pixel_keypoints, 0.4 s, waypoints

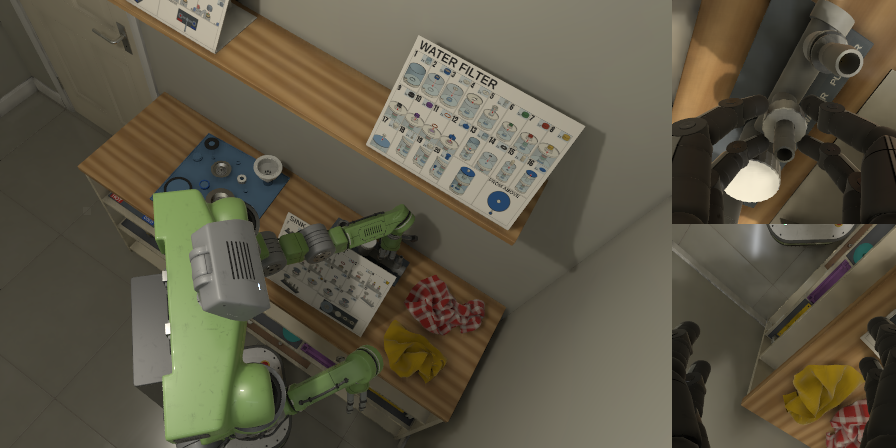R 41 465 1494, -12 46 88, -20 -88 43, 126, tips 18 -74 147, 18 74 147, -18 74 147, -18 -74 147. L 180 98 1879, -12 46 88, -10 88 -47, 24, tips 19 20 146, 18 -20 146, -18 -20 146, -18 20 146. Base. Camera 1775, 12 -46 -88

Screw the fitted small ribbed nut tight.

R519723500i500500500m500500500 L554517500552547501543530499t499503501i500496501m500496501r500503501 B500500500
